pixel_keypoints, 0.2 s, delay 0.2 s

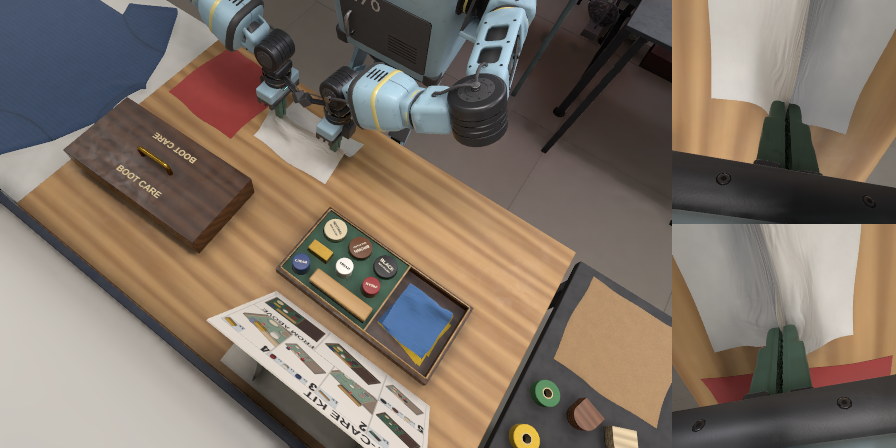R -149 -301 1130, -5 42 91, -58 73 -37, 2. L -3 -204 1092, -6 42 90, 58 -72 38, 2. Base. Camera 969, 6 -42 -91

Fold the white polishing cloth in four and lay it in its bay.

R437270445443320449439325452 L500325442499370447496377449 B500500500
